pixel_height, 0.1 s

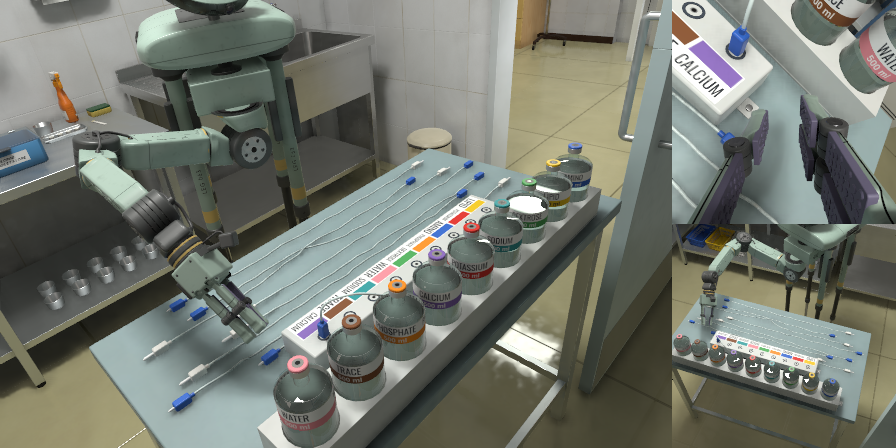R -202 554 600, 62 67 -41, -14 -42 -90, 26. Base. Camera 666, -6 53 84, 99 12 0

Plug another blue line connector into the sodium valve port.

R243330106502490517500
